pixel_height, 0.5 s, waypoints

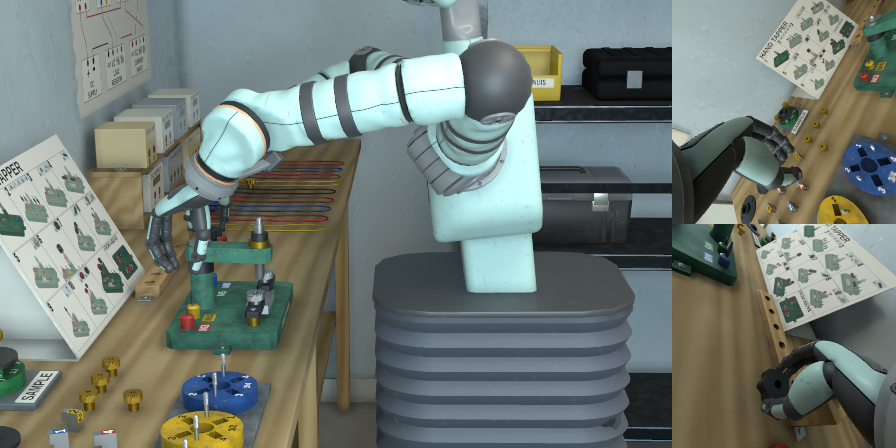R -251 559 2092, 0 100 1, -80 0 -60, 37, tips 13 14 104, 20 64 105, 6 63 105. L -195 398 1321, 0 100 0, 92 0 -40, 19, tips 13 -24 105, 20 -55 105, 5 -55 105. Base. Camera 617, 0 26 97, 100 1 0

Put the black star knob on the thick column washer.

R205217105503494496485t501514498i499494499m499493498 L182263218500500500501t500501500i500500500m500500500 B500500500
